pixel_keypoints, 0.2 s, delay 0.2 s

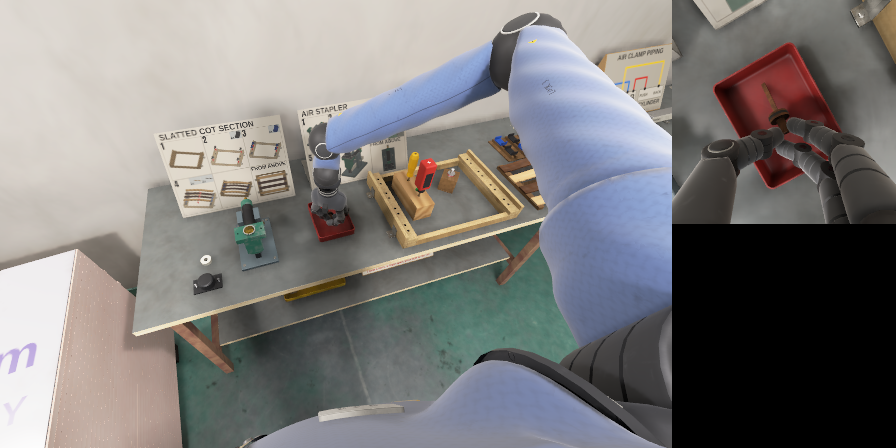R -19 -20 1046, 2 45 89, 97 22 -14, 0, tips 0 -11 175, 15 13 178, -15 0 174. Base. Head -17 51. Camera 849, 0 -63 -78

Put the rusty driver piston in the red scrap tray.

R493469509491494508496496508t500498500i500502500m500501500 B500500500
